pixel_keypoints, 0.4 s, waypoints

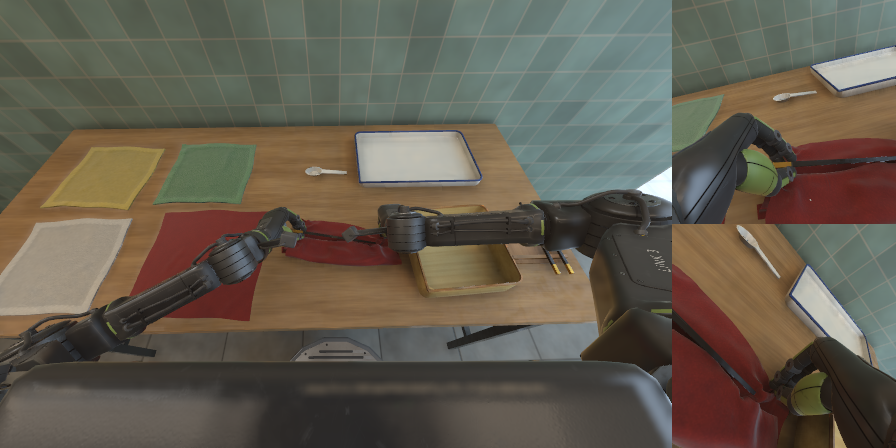R 133 27 656, 13 52 85, -2 -85 52, 0, tips 15 46 123, 25 50 126, 5 48 126, -10 42 59, -22 41 53. L -92 20 626, 45 28 85, 13 92 -38, 0, tips 15 -38 124, 23 -54 125, 6 -52 125, -10 -43 56, -22 -42 51. Base. Head 0 57. Camera 586, 0 -54 -84

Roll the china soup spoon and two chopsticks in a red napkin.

R551475502t501512496i497491497m500492496r500501498l500501499 L438489507471516505470505504t504486495i498512495m500503499r500500501l501501501 B500500500
